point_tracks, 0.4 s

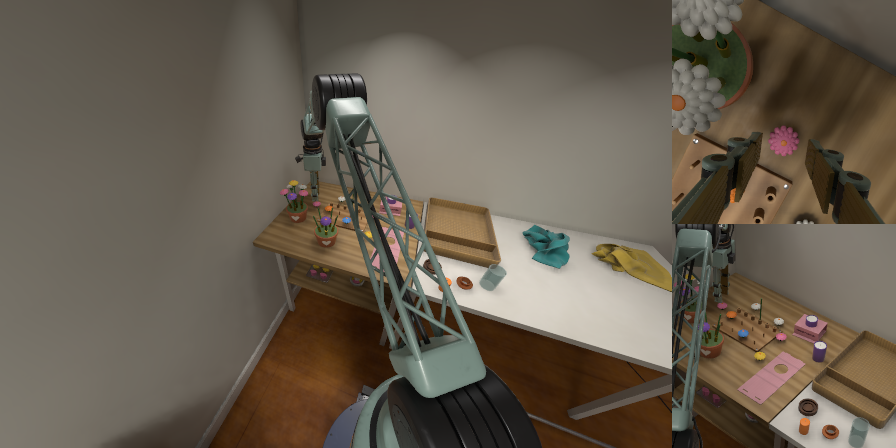R -110 -164 1217, 0 77 64, 2 -64 77, 56. Base. Head -28 40. Camera 740, 0 -77 -64
0: (313.3, 172.8, 1.140)
1: (314.1, 196.7, 1.188)
2: (315.3, 189.2, 1.246)
base: (0.000, 0.000, 0.000)
head: (-0.488, 0.697)

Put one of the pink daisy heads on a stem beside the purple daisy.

0: (314.1, 176.9, 1.154)
1: (314.8, 200.4, 1.202)
2: (316.0, 192.8, 1.260)
